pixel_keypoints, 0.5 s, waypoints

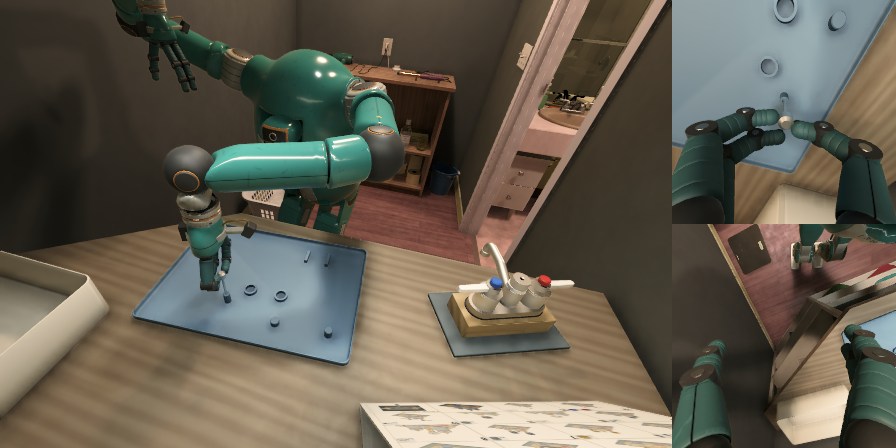R -442 -387 806, -6 78 62, 83 38 -40, 126, tips 0 -75 146, 12 74 147, -12 74 147. L -230 104 589, -7 78 62, 11 62 -78, 8, tips 0 16 129, 12 -13 131, -12 -6 131. Base. Camera 545, 7 -78 -63

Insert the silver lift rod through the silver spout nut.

R322205500 L369500488380579493383566485t500497499i500503499m500499499
